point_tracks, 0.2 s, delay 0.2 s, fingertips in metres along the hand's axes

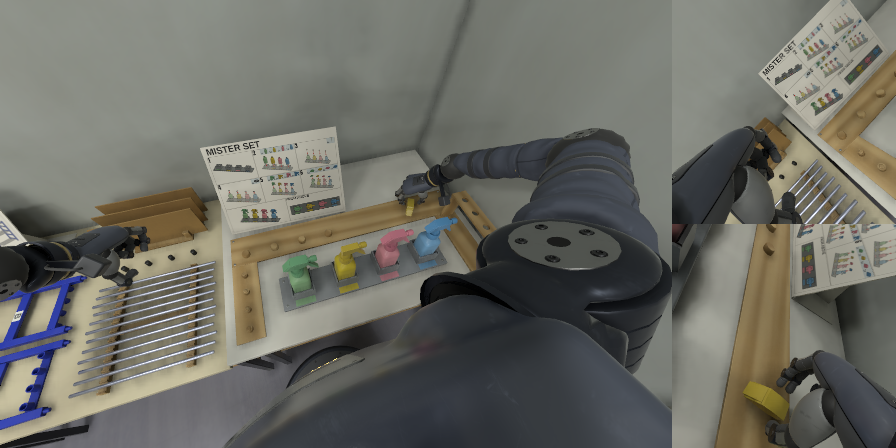R 278 -84 880, 21 40 89, -96 -11 27, 42, tips 15 18 124, 24 75 125, 6 75 125, -10 40 66, -21 39 60. L -405 80 495, 0 56 83, 5 83 -55, 24, tips 16 -20 106, 17 -74 107, 6 -44 74, -10 -40 66, -21 -39 59. Base. Head -31 56. Camera 728, 0 -56 -83
0: (412.9, 182.2, 0.773)
1: (419.0, 200.9, 0.871)
2: (401.5, 199.6, 0.888)
3 thumb: (0.015, 0.018, 0.124)
4 index: (0.024, 0.075, 0.125)
5 middle: (0.006, 0.075, 0.125)
6 ring: (-0.010, 0.040, 0.066)
7 little: (-0.021, 0.039, 0.060)
10: (91.7, 231.2, 0.396)
11: (136.6, 271.5, 0.483)
12: (145.2, 252.0, 0.508)
13 thumb: (0.016, -0.020, 0.106)
14 index: (0.017, -0.074, 0.107)
15 middle: (0.006, -0.044, 0.074)
16 ring: (-0.010, -0.040, 0.066)
17 little: (-0.021, -0.039, 0.059)
base: (0.000, 0.000, 0.000)
head: (-0.547, 0.980)

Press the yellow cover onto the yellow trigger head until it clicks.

0: (411.4, 185.7, 0.786)
1: (415.9, 203.5, 0.886)
2: (402.6, 202.5, 0.899)
3 thumb: (0.015, 0.024, 0.124)
4 index: (0.024, 0.066, 0.125)
5 middle: (0.006, 0.066, 0.125)
6 ring: (-0.010, 0.040, 0.065)
10: (91.9, 231.1, 0.396)
11: (136.7, 271.4, 0.483)
12: (145.3, 251.9, 0.508)
15 middle: (0.006, -0.044, 0.073)
16 ring: (-0.010, -0.040, 0.065)
